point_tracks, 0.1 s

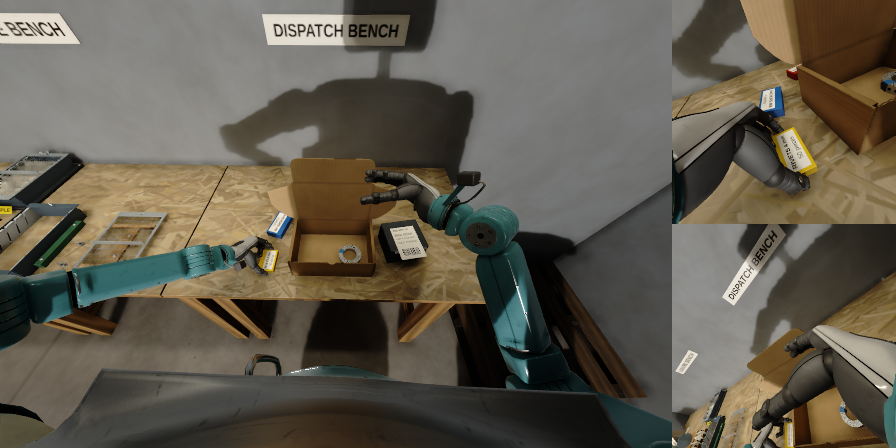R 68 -78 463, -98 -7 19, 19 -57 80, 96, tips 15 -12 123, 21 106 124, 4 106 125. L -218 114 713, 44 58 69, -4 78 -62, 50, tips 15 -3 125, 15 -92 126, 6 -44 74. Base. Head 2 51. Camera 643, 0 -63 -78
0: (429.3, 187.9, 0.441)
1: (365.5, 199.0, 0.417)
2: (369.8, 174.3, 0.509)
3: (0.015, -0.012, 0.123)
4: (0.021, 0.106, 0.124)
5: (0.004, 0.106, 0.125)
10: (238.7, 239.1, 0.630)
11: (263.7, 268.9, 0.691)
12: (268.8, 249.5, 0.735)
13: (0.015, -0.003, 0.125)
14: (0.015, -0.092, 0.126)
15: (0.006, -0.044, 0.074)
base: (0.000, 0.000, 0.000)
head: (0.041, 0.895)

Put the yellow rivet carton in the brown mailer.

0: (429.3, 187.9, 0.441)
1: (365.5, 199.0, 0.417)
2: (369.8, 174.3, 0.510)
10: (238.6, 239.0, 0.629)
11: (264.4, 266.3, 0.696)
12: (268.2, 251.8, 0.729)
13: (0.016, -0.016, 0.125)
14: (0.016, -0.079, 0.126)
15: (0.006, -0.044, 0.071)
